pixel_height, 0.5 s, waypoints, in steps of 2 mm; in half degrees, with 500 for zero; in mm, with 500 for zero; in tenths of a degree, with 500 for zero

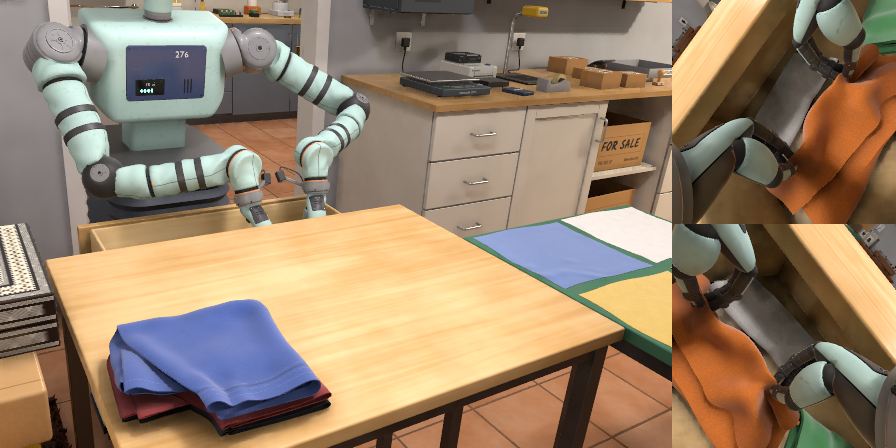R -136 607 1322, -14 96 22, 64 26 -72, 2, tips 14 34 103, 18 48 105, 4 48 104. L -25 608 1404, -11 96 24, -35 -26 90, 2, tips 13 -34 102, 17 -49 104, 3 -48 104. Base. Camera 1311, 2 37 93, 100 -6 0

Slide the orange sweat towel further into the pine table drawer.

R260260342500500499498t500508497i499492497m500497499 L310249342501500501498t501493498i500506498m500502499 B500500500
